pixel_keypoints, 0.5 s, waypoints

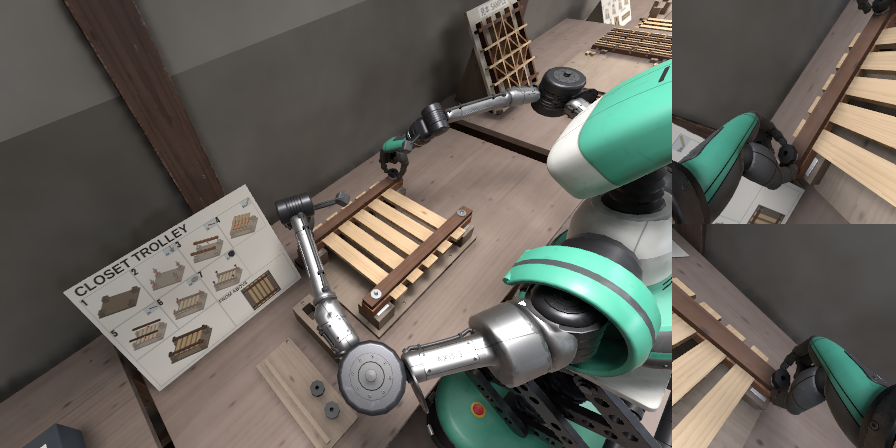R 174 -160 980, 10 67 73, -78 -41 48, 20, tips 15 22 124, 16 71 126, 6 43 67, -10 40 60, -21 40 54. L -74 28 842, 10 69 72, 26 68 -68, 20, tips 16 -23 125, 15 -72 126, 7 -44 68, -10 -40 60, -21 -39 55. Base. Camera 758, -10 -67 -73

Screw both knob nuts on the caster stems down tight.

R557370499563418512548423486t500499500i500501499m500500506r500500502l500499504 L463464499480516508462511492t500501500i500499500m499500505r500499505l500500504 B500500500
